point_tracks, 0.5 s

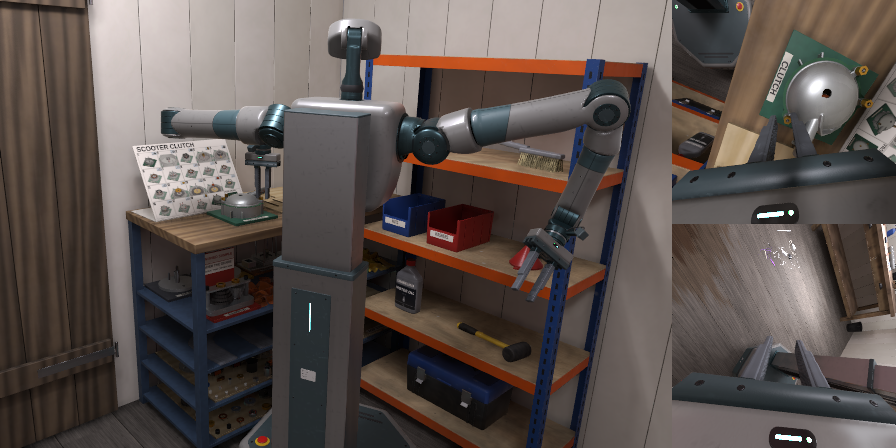R 499 180 1510, -56 79 -27, -77 -61 -18, 42. L -285 -112 2217, -3 96 27, -97 -10 22, 25. Base. Camera 1470, 4 -96 -28
0: (543.7, 254.5, 1.542)
1: (531.4, 297.6, 1.515)
2: (514.7, 283.9, 1.504)
10: (261.8, 163.8, 2.184)
11: (256.4, 193.8, 2.222)
12: (267.3, 194.8, 2.212)
base: (0.000, 0.000, 0.000)

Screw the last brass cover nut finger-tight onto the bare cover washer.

0: (543.2, 254.1, 1.542)
1: (531.0, 297.3, 1.516)
2: (514.1, 283.5, 1.505)
10: (260.6, 163.6, 2.186)
11: (255.4, 194.3, 2.210)
12: (265.5, 193.7, 2.227)
base: (0.000, 0.000, 0.001)
